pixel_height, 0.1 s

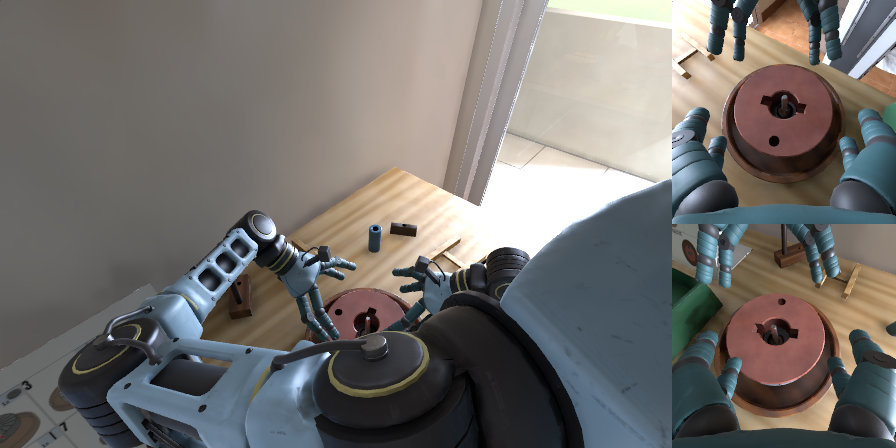R 99 585 393, -72 67 20, 28 1 96, 112, tips 19 -75 126, 19 74 127, -19 60 132, -19 -59 133. L -11 584 405, 69 71 -16, -22 0 -97, 112, tips 19 81 122, 19 -81 122, -19 -73 126, -19 72 126. Base. Camera 737, -2 68 73, 100 3 0

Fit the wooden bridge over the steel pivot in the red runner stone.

R398288157501499501500t500505503i500494503m500506498r500494499 L339300158500500500500t500500500i500500500m500493496r500507497 B500500500
